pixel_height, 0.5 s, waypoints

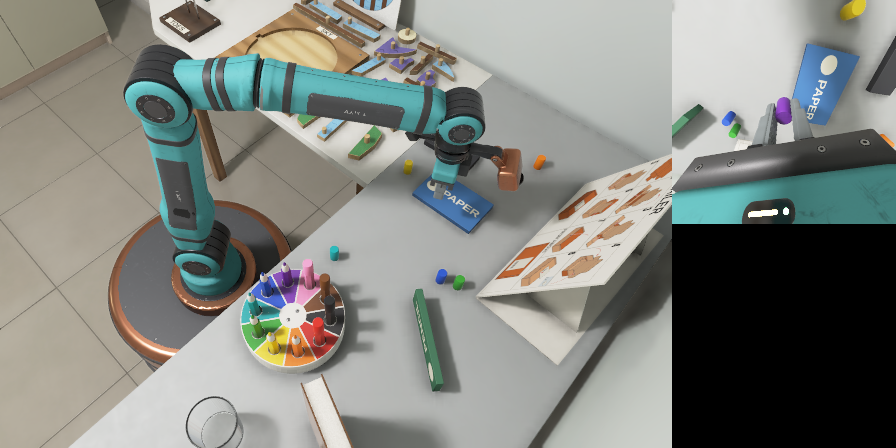R 224 899 673, 0 100 0, 31 0 95, 20. Base. Camera 1027, -1 84 54, 100 1 0

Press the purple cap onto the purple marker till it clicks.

R351209164500521501480 B500500500
